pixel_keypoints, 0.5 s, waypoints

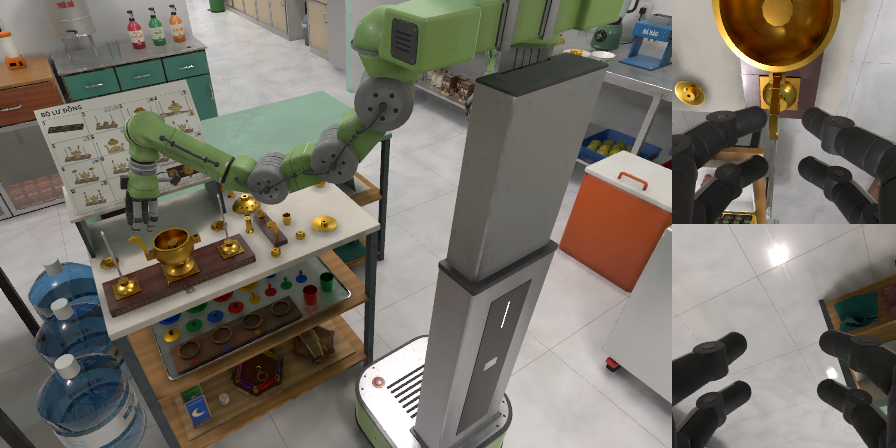R 504 -370 1556, 0 62 78, -99 10 -8, 45, tips 18 -31 147, 18 31 147, -18 30 147, -18 -31 147. L -497 -2 1136, -25 85 47, 53 53 -66, 21, tips 19 18 147, 18 -19 147, -18 -18 147, -18 18 146. Base. Camera 901, -3 -79 -61

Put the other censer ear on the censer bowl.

R652296500654339501633341500t500500500i500500500m500500500r500500500 L384420530381486531377477527i500500500m500500500r500500500 B500500500
